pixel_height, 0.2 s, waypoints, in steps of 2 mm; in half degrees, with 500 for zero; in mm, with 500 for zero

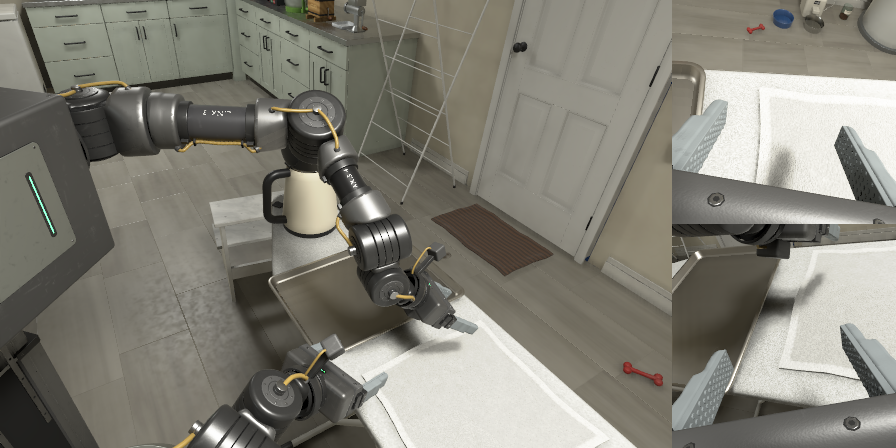R 47 588 441, 59 45 68, 76 0 -66, 88. L 253 624 596, 77 59 23, 29 -2 -96, 88. Camera 1596, 1 58 81, 100 -3 0

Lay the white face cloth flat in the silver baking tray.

R366370483495499505500 L466317477501492500500
